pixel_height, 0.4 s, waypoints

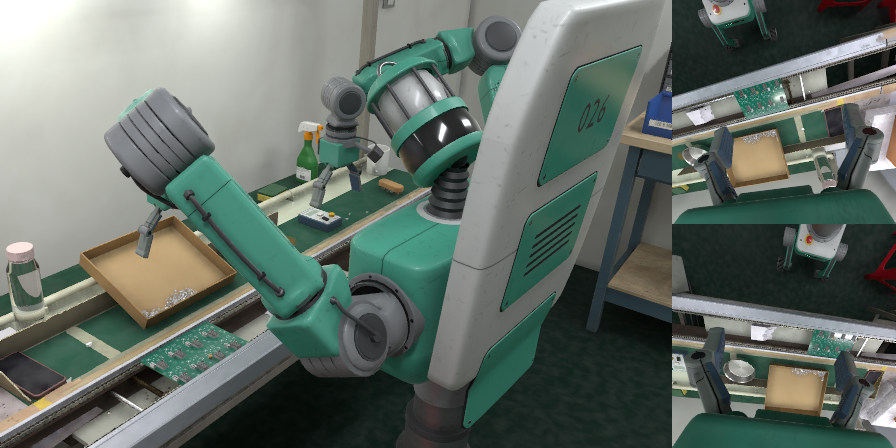R 34 580 1386, 0 100 0, -63 0 -78, 116. L -257 583 1143, 0 100 0, -63 0 -78, 116. Base. Camera 908, 2 42 91, 100 -6 0

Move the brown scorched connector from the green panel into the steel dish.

R333198326499500499500 L171243323499500499500 B541500500
